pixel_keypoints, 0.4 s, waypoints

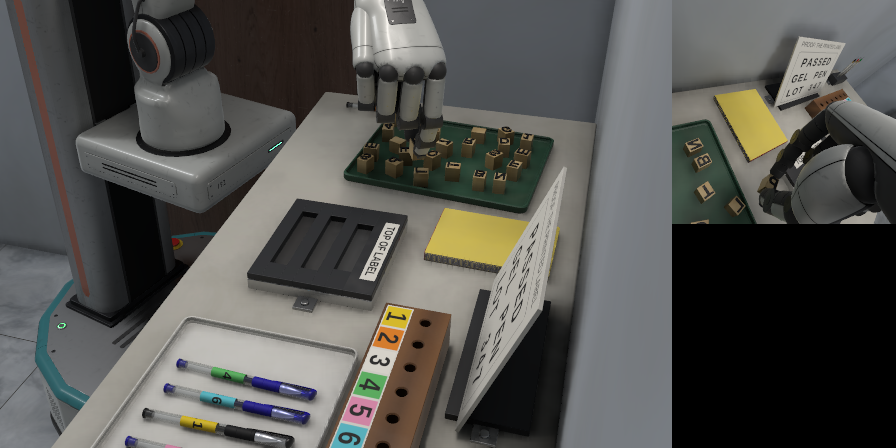R 96 -114 1077, 0 82 57, 19 56 -81, 2, tips 30 49 177, 31 86 179, 7 57 90, -14 54 83, -30 53 78. Camera 598, -2 -83 -55

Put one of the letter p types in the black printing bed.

R549280429542412430551421435t501504499i500496499m500500500r500500500l501500500
